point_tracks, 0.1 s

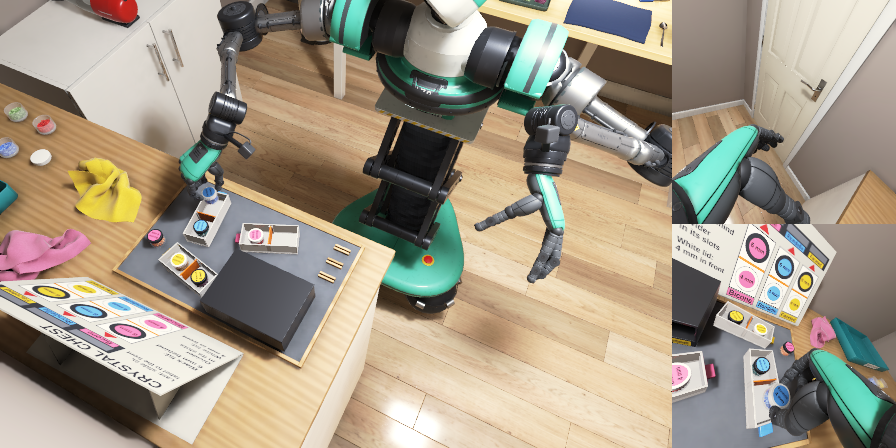R -302 -75 1087, -1 53 85, -80 51 -32, 19, tips 15 22 124, 15 68 126, 7 45 64, -10 42 57, -21 41 51. L 288 44 775, -63 70 33, -66 -71 24, 96, tips 15 12 123, 21 -106 124, 4 -106 125, -13 -107 122, -28 -104 102. Base. Camera 976, 0 -53 -85
0: (194.2, 158.1, 0.985)
1: (214.4, 187.0, 1.093)
2: (199.6, 195.1, 1.081)
3: (0.015, 0.022, 0.124)
4: (0.015, 0.068, 0.126)
5: (0.007, 0.045, 0.064)
6: (-0.010, 0.042, 0.057)
7: (-0.021, 0.041, 0.051)
10: (563.2, 198.1, 0.736)
11: (481.0, 224.8, 0.789)
12: (532.8, 274.8, 0.761)
13: (0.015, 0.012, 0.123)
14: (0.021, -0.106, 0.124)
15: (0.004, -0.106, 0.125)
16: (-0.013, -0.107, 0.122)
17: (-0.028, -0.104, 0.102)
base: (0.000, 0.000, 0.000)

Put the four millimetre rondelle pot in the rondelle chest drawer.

0: (194.3, 159.4, 0.988)
1: (211.8, 189.6, 1.094)
2: (203.0, 194.5, 1.086)
3: (0.016, 0.030, 0.123)
4: (0.016, 0.060, 0.123)
5: (0.007, 0.044, 0.064)
6: (-0.011, 0.042, 0.057)
7: (-0.021, 0.041, 0.052)
10: (563.2, 198.0, 0.735)
11: (481.0, 224.8, 0.789)
12: (532.9, 274.7, 0.761)
